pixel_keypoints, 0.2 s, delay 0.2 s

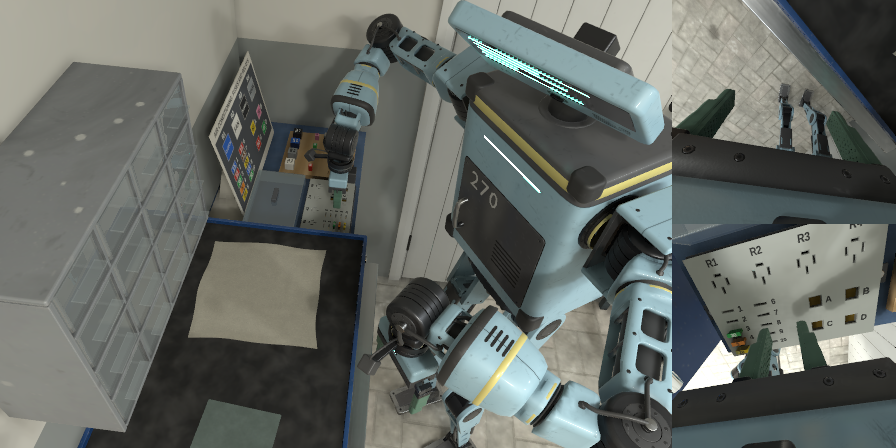R 5 -70 1488, -5 69 73, 10 -72 69, 31. L 109 265 920, -5 68 73, -41 -68 61, 110. Base. Camera 1098, 5 -68 -73

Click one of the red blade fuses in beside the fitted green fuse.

R507378549504435546506418545 L571672500 B500500500
